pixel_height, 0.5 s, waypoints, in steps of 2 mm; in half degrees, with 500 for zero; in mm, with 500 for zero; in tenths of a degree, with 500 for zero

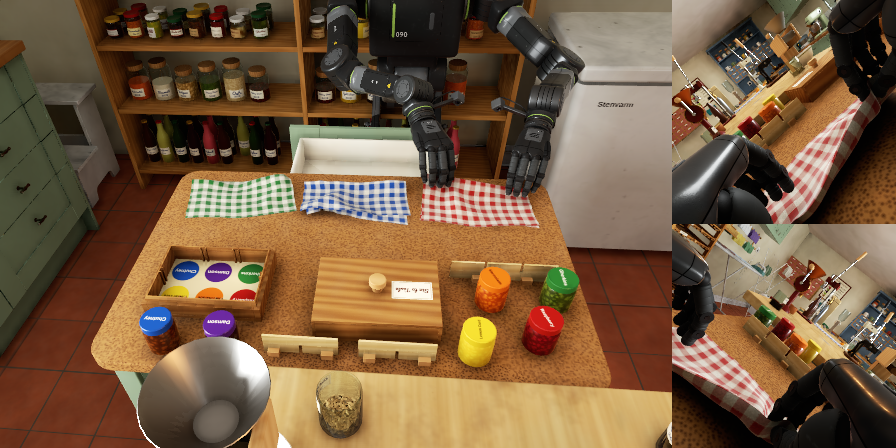R 215 687 925, 10 90 -43, 20 -44 -87, 0, tips 15 45 122, 24 56 125, 5 55 125, -13 50 122, -28 52 109. L 372 705 915, -19 90 -40, 38 44 81, 29, tips 15 -25 124, 21 -69 125, 4 -69 125, -13 -70 122, -27 -71 109. Base. Camera 1590, -2 66 75, 100 3 0

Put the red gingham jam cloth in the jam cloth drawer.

R443177455t503523488i497484493m500492497r500500500l500500500 L510186442501501499507t500504500i500497500m500497500r500497500l500497500 B500500500
